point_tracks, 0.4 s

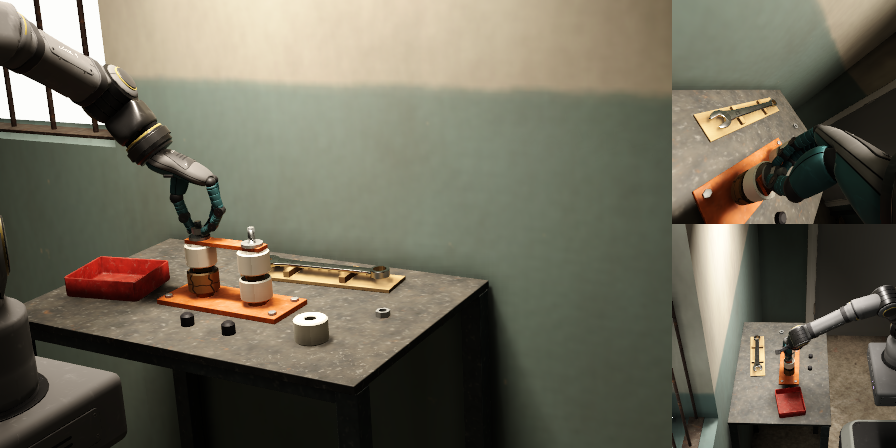R -189 3 1484, 6 96 28, 96 2 -26, 10, tips 15 28 104, 19 49 104, 6 51 104. Base. Camera 1319, -6 -96 -28
0: (189.0, 140.1, 1.450)
1: (187.8, 225.2, 1.488)
2: (207.8, 225.5, 1.480)
3: (0.015, 0.028, 0.104)
4: (0.019, 0.049, 0.104)
5: (0.006, 0.051, 0.104)
base: (0.000, 0.000, 0.000)

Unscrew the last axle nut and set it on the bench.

0: (188.5, 140.5, 1.449)
1: (191.2, 227.6, 1.476)
2: (203.1, 224.2, 1.488)
3: (0.013, 0.040, 0.100)
4: (0.019, 0.047, 0.104)
5: (0.005, 0.046, 0.102)
